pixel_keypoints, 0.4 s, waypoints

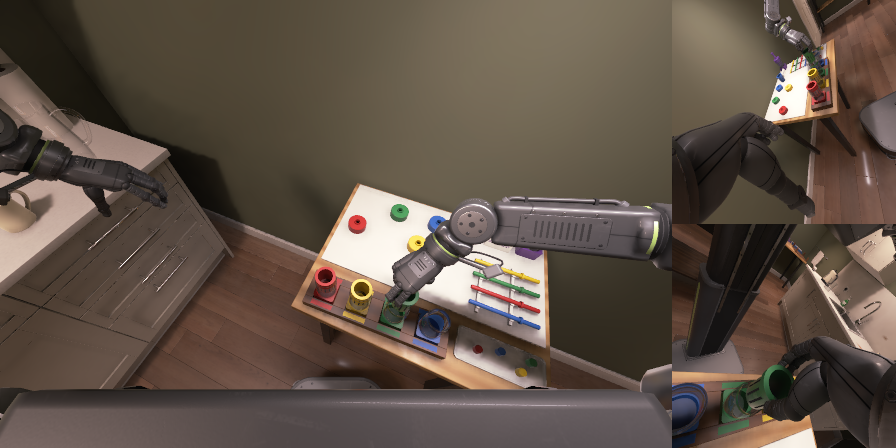R 147 143 533, 0 57 82, -86 41 -29, 43, tips 12 11 104, 20 66 105, 5 67 105, -8 35 47, -18 35 43. L -390 -32 500, -1 57 82, -97 21 -16, 81, tips 13 10 103, 18 -89 104, 3 -90 105, -11 -90 102, -24 -88 86. Base. Head 0 55. Camera 1560, 0 -57 -82

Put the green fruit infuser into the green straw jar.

R579581588573605567557621577t502523496i499488498m500488497r500500500l500500500 L251403501 B500500500
